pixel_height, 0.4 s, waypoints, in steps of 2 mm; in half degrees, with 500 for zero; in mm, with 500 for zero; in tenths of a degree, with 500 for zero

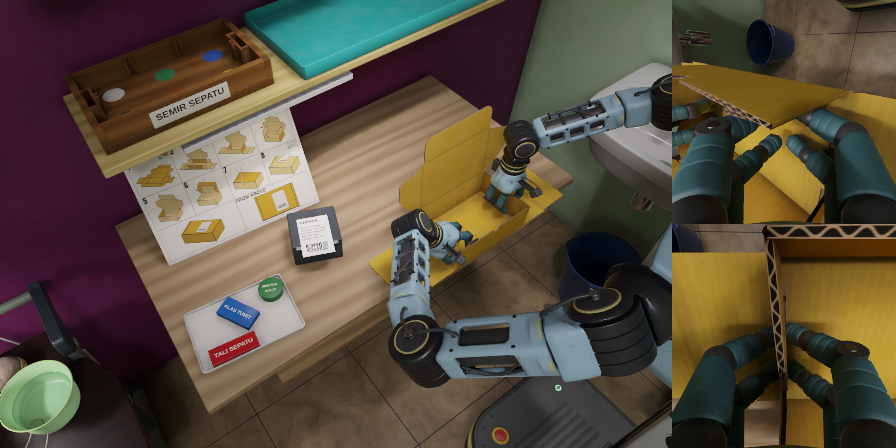R 373 1010 858, 0 100 0, -82 0 -57, 0, tips 17 -7 130, 19 6 130, -19 6 130, -19 -7 130. L 244 1001 723, 59 74 31, -60 67 -45, 4, tips 18 10 131, 19 -10 131, -19 -9 131, -19 10 131. Base. Camera 1786, -4 78 63, 100 5 0

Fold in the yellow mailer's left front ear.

R500206382500500500500t502513493i500479489m500480489r500521488 L442253392506497502515t500510500i500488500m500490500r500510500 B500500500
